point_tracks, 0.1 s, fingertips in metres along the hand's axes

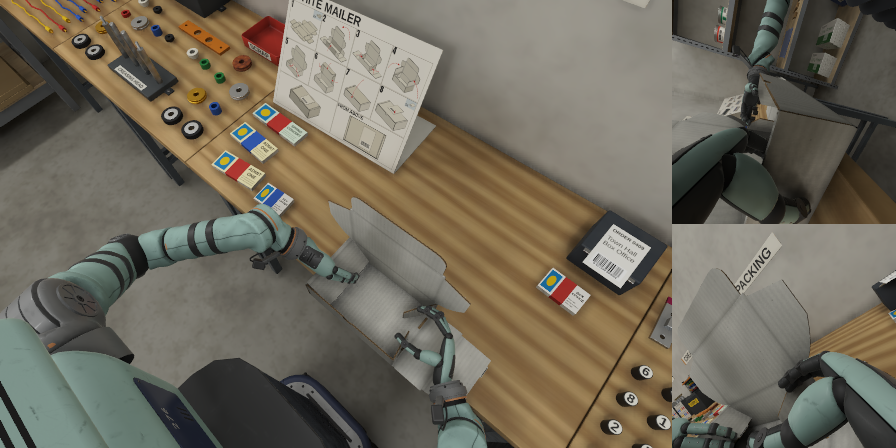R 143 190 749, -73 -54 42, 66 -72 22, 54, tips 16 7 105, 18 72 105, 7 75 105. L 4 94 855, 47 15 87, -73 -49 48, 53, tips 13 -17 104, 17 -83 106, 3 -83 106. Base. Camera 1678, -8 -47 -88
0: (466.2, 367.7, 0.699)
1: (398.6, 339.2, 0.741)
2: (422.8, 308.6, 0.757)
3 thumb: (0.016, 0.007, 0.105)
4 index: (0.018, 0.072, 0.105)
5 middle: (0.007, 0.075, 0.105)
10: (307.3, 262.8, 0.751)
11: (324.7, 257.5, 0.873)
12: (349.4, 276.1, 0.838)
13 thumb: (0.013, -0.017, 0.104)
14 index: (0.017, -0.083, 0.106)
15 middle: (0.003, -0.083, 0.106)
base: (0.000, 0.000, 0.000)

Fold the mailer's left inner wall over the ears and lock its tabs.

0: (465.9, 367.6, 0.702)
1: (398.1, 340.2, 0.744)
2: (423.1, 308.4, 0.762)
3 thumb: (0.013, 0.003, 0.105)
5 middle: (0.004, 0.074, 0.105)
10: (313.0, 265.9, 0.750)
11: (325.0, 257.1, 0.873)
12: (348.7, 276.1, 0.848)
13 thumb: (0.013, -0.018, 0.104)
14 index: (0.018, -0.080, 0.107)
15 middle: (0.003, -0.081, 0.106)
